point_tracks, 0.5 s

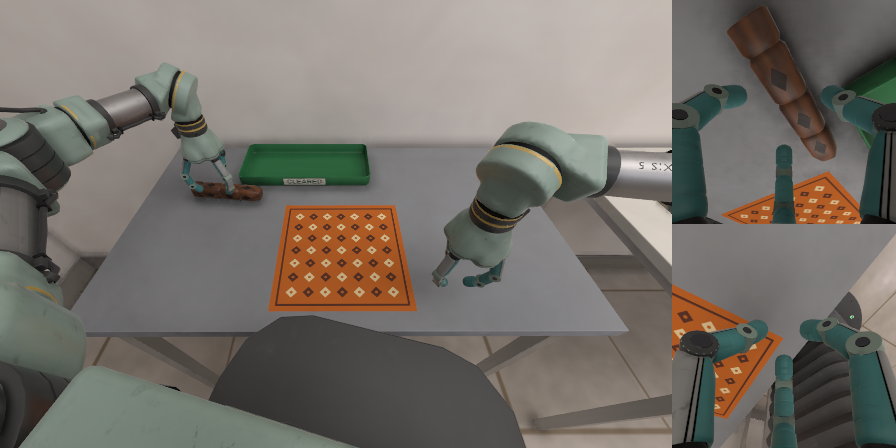R 213 89 479, 0 65 76, 1 76 -65, 34, tips 0 -25 147, 22 12 147, -22 12 147. L -314 -110 703, 0 65 76, 11 -75 65, 74, tips 0 45 147, 39 -22 147, -39 -22 147. Camera 519, 0 -66 -76
0: (480.6, 230.3, 0.388)
1: (449.0, 259.9, 0.497)
2: (457.9, 286.2, 0.461)
3: (0.000, -0.025, 0.147)
4: (0.022, 0.012, 0.147)
5: (-0.022, 0.012, 0.147)
10: (198.4, 141.2, 0.612)
11: (222.9, 170.3, 0.734)
12: (208.9, 193.5, 0.673)
13: (0.000, 0.045, 0.147)
14: (0.039, -0.022, 0.147)
15: (-0.039, -0.022, 0.147)

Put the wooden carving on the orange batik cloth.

0: (480.6, 230.3, 0.388)
1: (448.9, 259.8, 0.497)
2: (457.9, 286.3, 0.461)
3: (0.000, -0.025, 0.146)
10: (205.1, 156.9, 0.644)
11: (225.2, 186.4, 0.754)
12: (217.2, 200.7, 0.717)
13: (0.000, 0.029, 0.145)
14: (0.023, -0.014, 0.145)
15: (-0.023, -0.013, 0.145)
